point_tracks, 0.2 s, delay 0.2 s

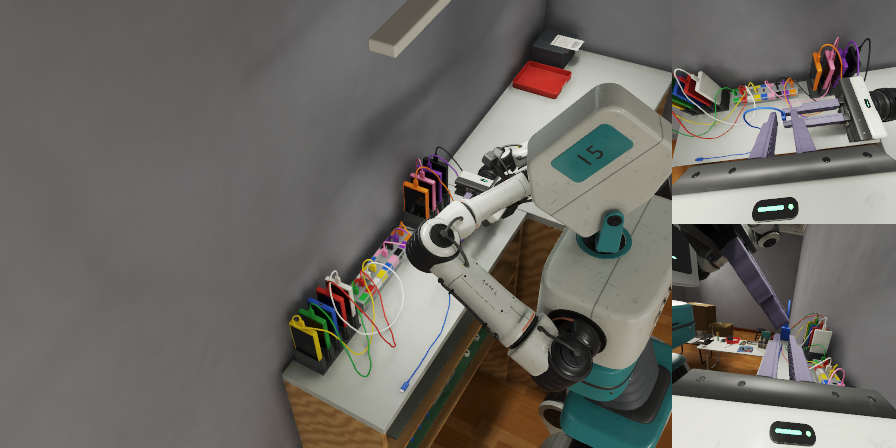R 287 7 1828, -55 65 -53, -83 -34 45, 15. L 290 -14 1787, -46 31 84, 55 -64 53, 25. Base. Camera 1544, -11 -68 -72
0: (477.0, 194.4, 1.891)
1: (460.9, 228.3, 1.820)
2: (447.9, 223.3, 1.836)
10: (490.5, 200.3, 1.687)
11: (462.9, 211.1, 1.799)
12: (454.1, 223.3, 1.775)
base: (0.000, 0.000, 0.000)

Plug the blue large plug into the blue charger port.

0: (477.1, 194.4, 1.891)
1: (458.3, 227.2, 1.824)
2: (450.8, 224.3, 1.832)
10: (483.8, 203.6, 1.705)
11: (457.2, 214.1, 1.818)
12: (448.3, 226.3, 1.794)
